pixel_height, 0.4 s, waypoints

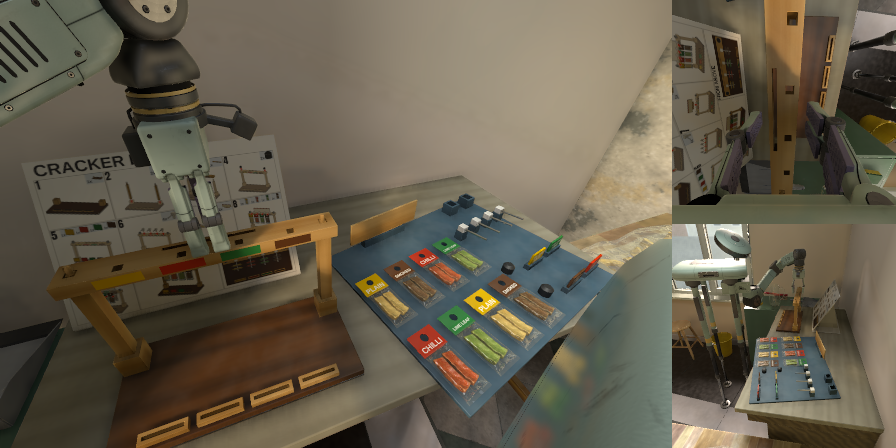R -172 229 310, 1 100 0, 36 0 -93, 56. Base. Head -40 36. Camera 494, 0 59 81, 100 0 0

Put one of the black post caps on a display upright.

R311209284500475500481 B500500500
